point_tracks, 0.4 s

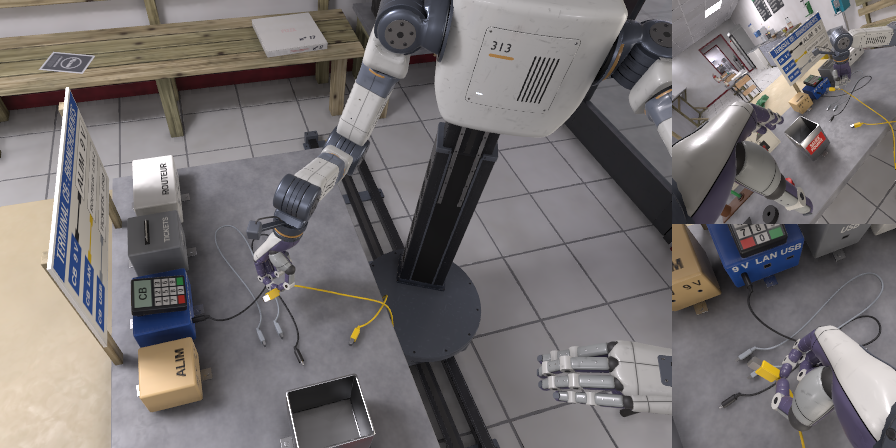R -115 139 992, 23 94 26, -75 0 66, 0, tips 17 35 107, 20 50 109, 7 45 63, -10 43 56, -22 42 51. L 323 199 629, -35 45 82, 91 36 20, 96, tips 15 12 123, 21 -106 124, 4 -106 125, -13 -107 122, -28 -104 102. Base. Camera 1774, 6 -63 -77
0: (263.7, 236.2, 0.960)
1: (282.5, 291.0, 0.985)
2: (275.9, 290.1, 0.999)
3: (0.017, 0.035, 0.107)
4: (0.020, 0.050, 0.109)
5: (0.007, 0.045, 0.063)
6: (-0.010, 0.043, 0.056)
7: (-0.022, 0.042, 0.051)
10: (668.0, 355.8, 0.530)
11: (618.7, 388.9, 0.641)
12: (546.5, 362.8, 0.617)
13: (0.015, 0.012, 0.123)
14: (0.021, -0.106, 0.124)
15: (0.004, -0.106, 0.125)
16: (-0.013, -0.107, 0.122)
17: (-0.028, -0.104, 0.102)
base: (0.000, 0.000, 0.000)

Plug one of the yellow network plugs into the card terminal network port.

0: (226.4, 234.4, 1.021)
1: (243.9, 288.5, 1.003)
2: (241.7, 289.2, 1.021)
3: (0.019, 0.053, 0.096)
4: (0.023, 0.032, 0.094)
6: (-0.010, 0.043, 0.055)
10: (668.7, 356.2, 0.530)
11: (619.3, 389.2, 0.641)
12: (547.1, 363.1, 0.618)
